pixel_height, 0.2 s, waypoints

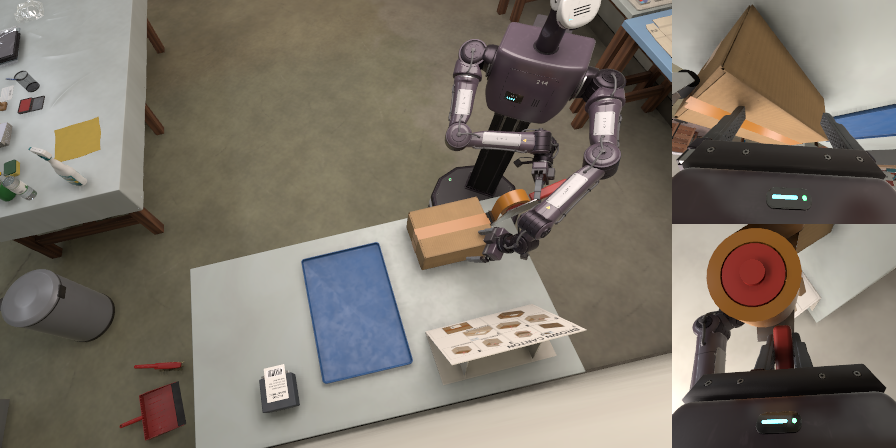R 615 1263 705, -25 23 -94, 46 88 10, 22. L 389 1343 559, -50 81 31, -50 2 -86, 110. Base. Camera 1492, -9 89 45, 99 10 0

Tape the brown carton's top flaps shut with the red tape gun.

R534200207500500502478 L475246143497500500500 B500500500
